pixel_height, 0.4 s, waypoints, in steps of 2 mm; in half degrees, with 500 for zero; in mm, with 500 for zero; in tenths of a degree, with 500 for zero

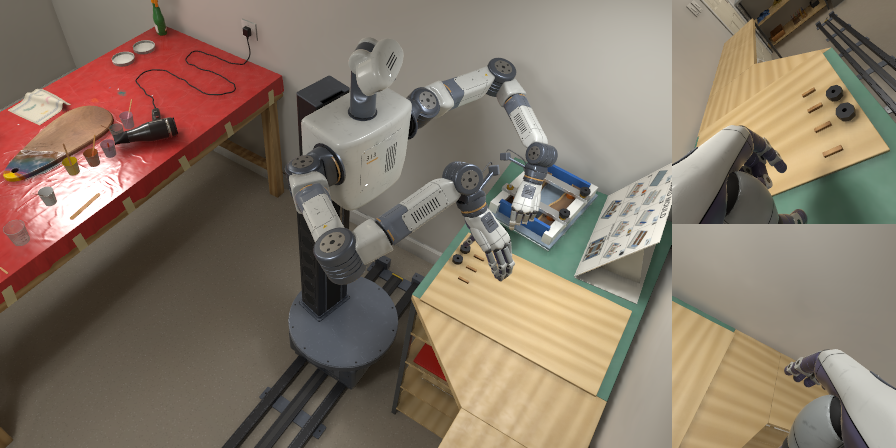R 368 1074 870, 0 100 0, 68 0 -73, 96, tips 15 -12 123, 21 106 124, 4 106 125, -13 107 122, -28 104 102. L 573 1344 1236, 1 100 0, 41 -1 91, 28, tips 16 -17 124, 15 -76 125, 7 -43 74, -10 -40 66, -21 -39 59. Base. Camera 2296, 1 74 67, 100 -1 0

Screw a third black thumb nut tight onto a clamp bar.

R486256611 L478232463500552501501t500500500i500500500m500500500r500500500l500500500
